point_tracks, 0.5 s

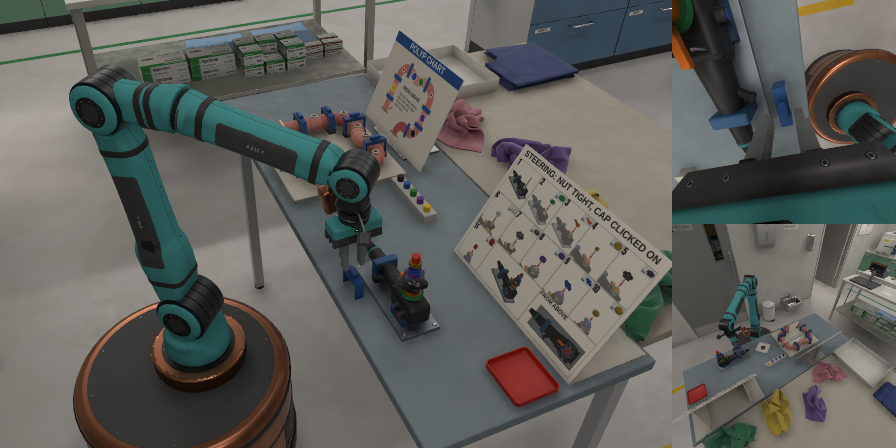R 36 80 1347, 0 77 63, -90 27 -33, 28. Base. Camera 1848, 0 -78 -63
0: (352.8, 216.9, 1.271)
1: (361.8, 257.1, 1.355)
2: (341.9, 263.6, 1.339)
base: (0.000, 0.000, 0.000)

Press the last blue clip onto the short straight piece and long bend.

0: (353.3, 226.5, 1.287)
1: (362.2, 265.7, 1.371)
2: (342.5, 272.2, 1.355)
